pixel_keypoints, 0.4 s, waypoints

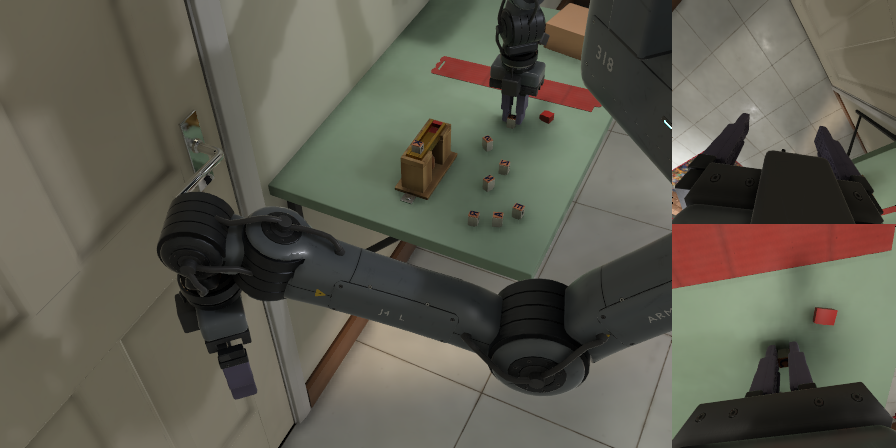R 361 -222 1539, 10 69 72, 88 28 -39, 17. L -121 155 917, 9 69 72, -26 -68 69, 94. Base. Camera 1806, -9 -69 -72

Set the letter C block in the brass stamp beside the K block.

R677247481668322480677325484 L379597500 B500500500
